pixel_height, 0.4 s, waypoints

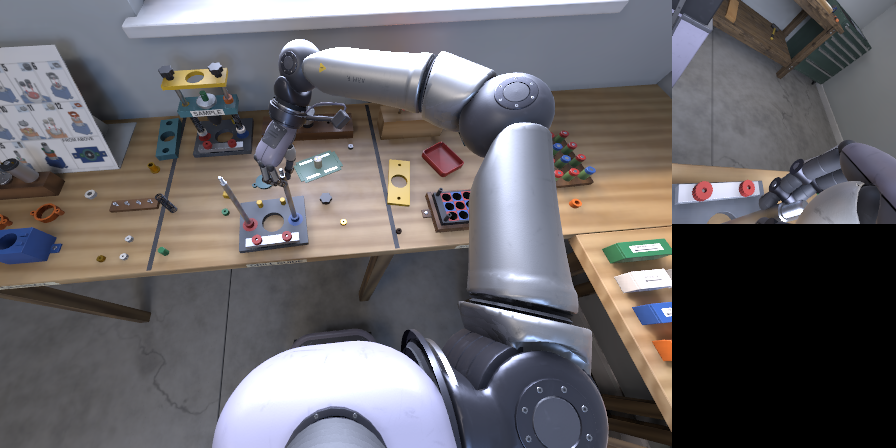R -105 429 321, 1 100 1, -65 1 -76, 4, tips 13 30 104, 20 46 104, 5 48 105, -8 36 47. Base. Head -6 63. Camera 617, 0 89 45, 100 0 0

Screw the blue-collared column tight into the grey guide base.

R283178189500585501496t502513495i498494498m500491496r500500500 B500500500 E500499
